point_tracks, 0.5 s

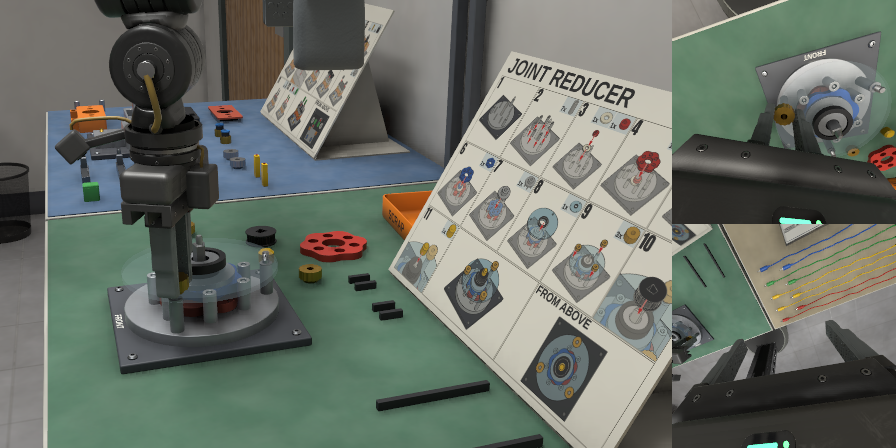R -12 -79 299, -1 94 34, 16 34 -93, 110. L -157 52 790, 0 94 34, 16 -34 93, 26. Base. Camera 398, 1 -94 -34
0: (300.2, -379.6, 0.258)
1: (285.1, -4.4, 0.359)
2: (330.2, 29.7, 0.238)
10: (164.9, 157.3, 0.749)
11: (181.4, 267.3, 0.812)
12: (164.9, 286.2, 0.768)
base: (0.000, 0.000, 0.000)

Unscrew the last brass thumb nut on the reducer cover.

0: (299.9, -377.5, 0.258)
1: (284.8, -3.1, 0.359)
2: (329.7, 31.5, 0.239)
10: (164.0, 157.6, 0.748)
11: (164.5, 274.3, 0.795)
12: (180.3, 279.4, 0.784)
